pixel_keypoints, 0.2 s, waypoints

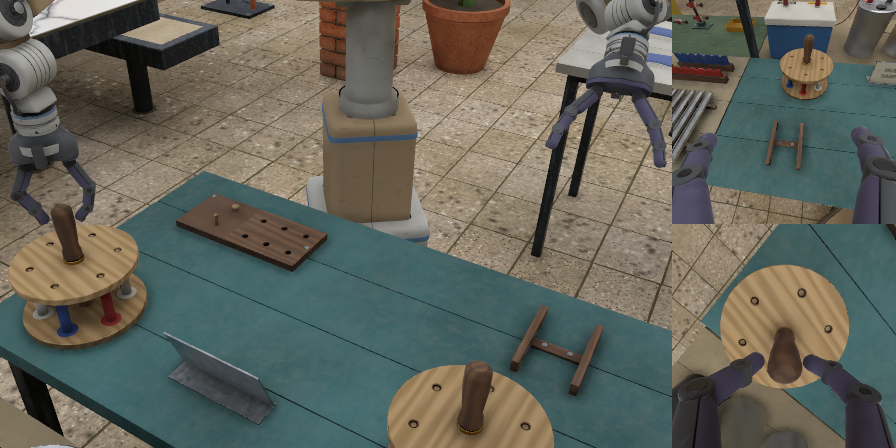R -423 -15 1053, 0 83 56, 98 -11 16, 37, tips 0 -27 146, 0 27 147. L 390 -109 987, -29 92 -25, -93 -21 30, 126, tips 0 74 146, 0 -74 147. Base. Camera 776, 0 -82 -57

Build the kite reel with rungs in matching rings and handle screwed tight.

R208380500210493491244475508t500500500i500500500 L782279500t500501500i500500500 B500500500
